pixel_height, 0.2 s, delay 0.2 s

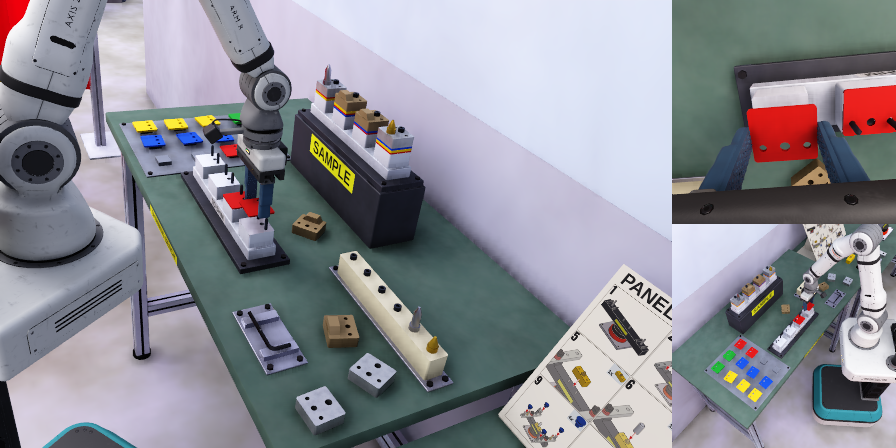R -70 581 966, 0 100 0, -47 0 88, 55. Base. Camera 691, 7 53 84, 99 -13 0

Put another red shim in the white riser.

R257203106500500500491 B500500500
